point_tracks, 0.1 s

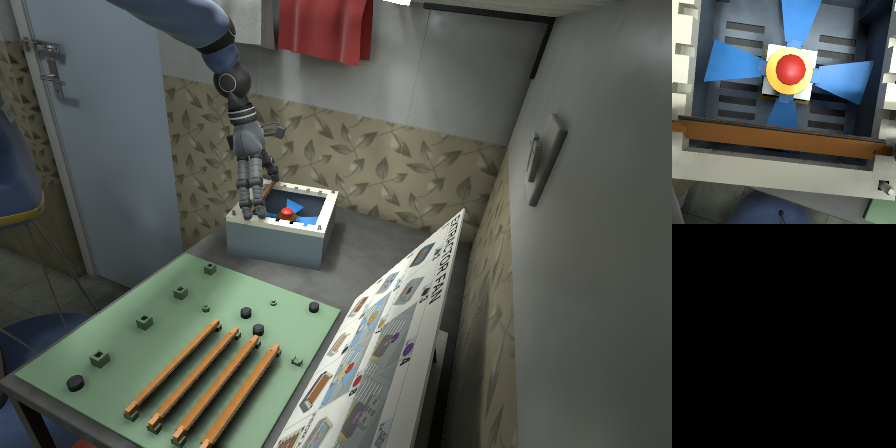R -170 -72 900, 18 87 46, -8 48 -88, 152, tips 0 -106 168, 15 101 171, -15 105 169. Base. Camera 521, 11 -86 -50
0: (250.9, 145.6, 0.845)
1: (273.0, 180.1, 0.976)
2: (255.6, 209.1, 0.825)
3: (0.000, -0.106, 0.168)
4: (0.015, 0.101, 0.171)
5: (-0.015, 0.105, 0.169)
base: (0.000, 0.000, 0.000)

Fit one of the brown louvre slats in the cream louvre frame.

0: (251.0, 146.5, 0.846)
1: (273.2, 180.7, 0.976)
2: (255.9, 210.0, 0.825)
3: (0.000, -0.108, 0.166)
4: (0.015, 0.105, 0.169)
5: (-0.015, 0.105, 0.168)
